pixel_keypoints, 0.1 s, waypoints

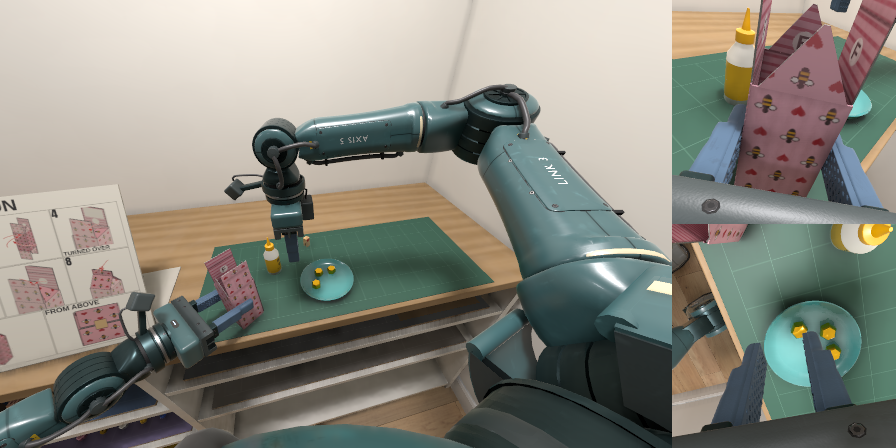R -86 51 451, 0 81 59, -19 -58 79, 29. L -197 148 449, 61 -32 73, 79 36 -50, 51. Base. Camera 1250, 0 -81 -59

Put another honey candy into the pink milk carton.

R475498638484572630472553605 L333670500411622504393596497 B500500500
